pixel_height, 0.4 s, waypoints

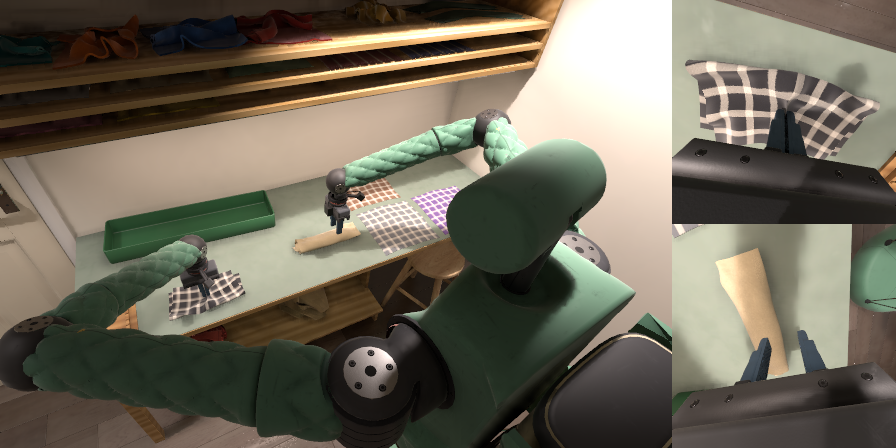R 40 932 998, 0 100 -1, 44 -1 -90, 38. L -395 1015 746, 0 100 0, -90 0 -44, 2. Base. Camera 1045, 3 68 74, 100 -4 0

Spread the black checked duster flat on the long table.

R335226113 L206296019500500500498
